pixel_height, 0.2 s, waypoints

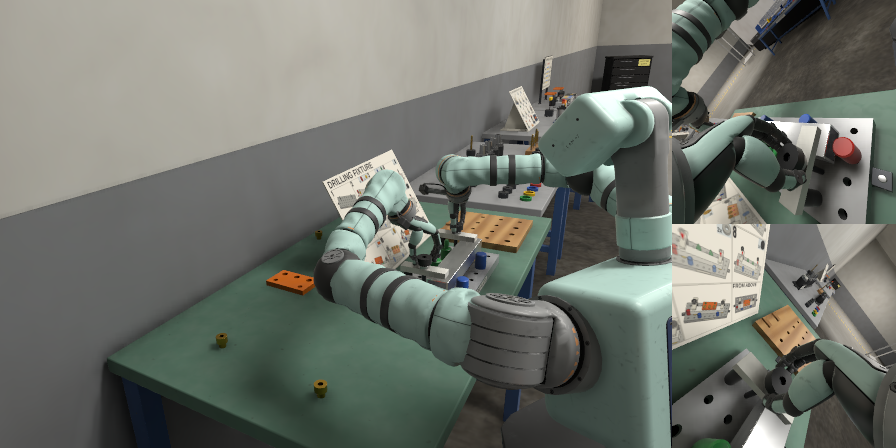R 307 474 1237, 0 100 0, 45 0 89, 34, tips 14 17 105, 21 63 105, 5 64 105. L 184 473 1033, -1 100 -1, -91 -1 -42, 34, tips 14 -16 105, 20 -64 105, 5 -63 105. Base. Camera 589, -1 34 94, 100 4 0

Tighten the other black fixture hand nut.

R456225117500445501509t499495500i500503500m500504500 L423258117501444499509t500505500i500496500m500496500 B500500500
